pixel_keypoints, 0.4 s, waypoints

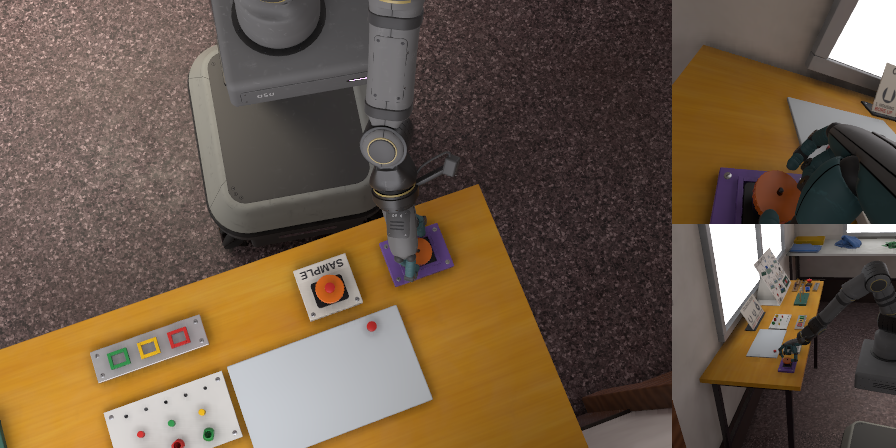R 126 42 1265, 35 30 89, -19 95 -24, 27, tips 13 12 91, 13 66 92, 5 37 57. Camera 1269, 1 -25 -97

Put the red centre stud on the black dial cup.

R531545461564558463555608462t500498500i499503500m500500504
